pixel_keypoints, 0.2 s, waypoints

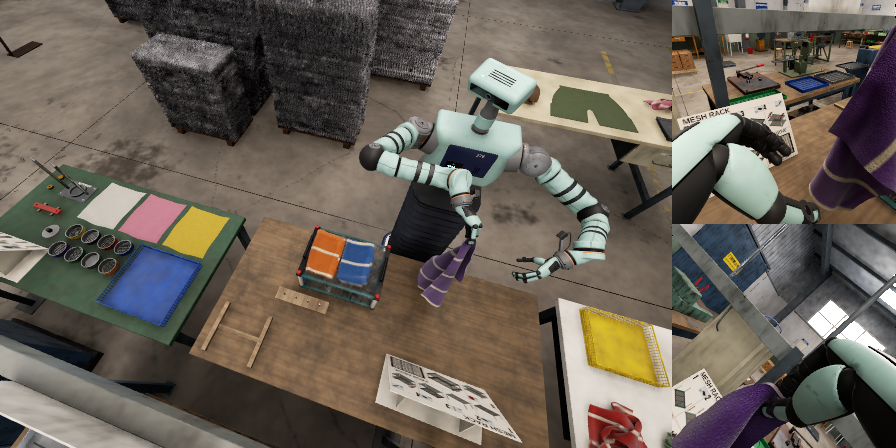R 425 56 866, 5 92 39, 12 39 -92, 0, tips 14 31 106, 16 43 106, 3 42 105. L 645 154 965, -62 4 79, 53 -71 46, 50, tips 13 -8 105, 18 -70 105, 3 -71 105. Base. Camera 2125, 2 -53 -85

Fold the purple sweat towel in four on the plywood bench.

R637472497630523499634527499t501525490i500484493m501493496 L722568500t500500500i500499499m500500500 B500499500
